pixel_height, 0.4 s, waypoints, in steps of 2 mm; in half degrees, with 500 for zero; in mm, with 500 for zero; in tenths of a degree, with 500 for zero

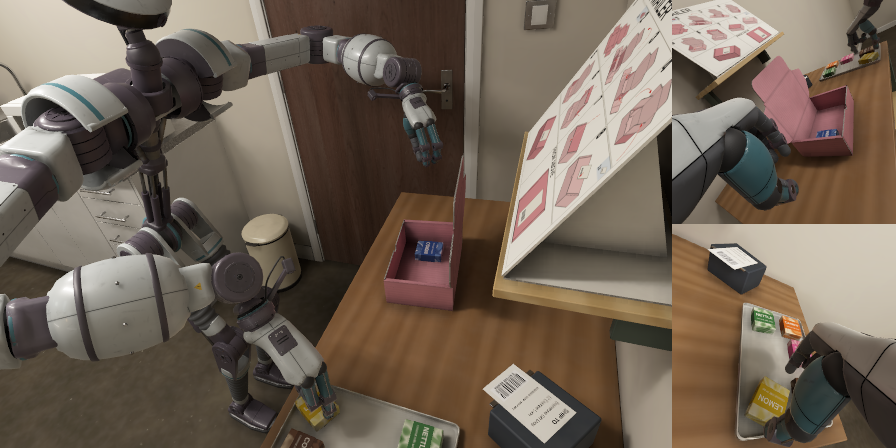R -154 667 436, 1 100 1, 62 0 -78, 50, tips 21 10 153, 21 106 155, 8 54 93. L 154 552 1038, 8 97 -24, -26 25 93, 36, tips 21 -30 153, 30 -87 155, 5 -86 154. Base. Camera 1576, -9 58 81, 99 16 0

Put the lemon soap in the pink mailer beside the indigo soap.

R316401436500499500499t500500500i500501500m500500500 L424156512500500500501t499501500m500501500 B500500500
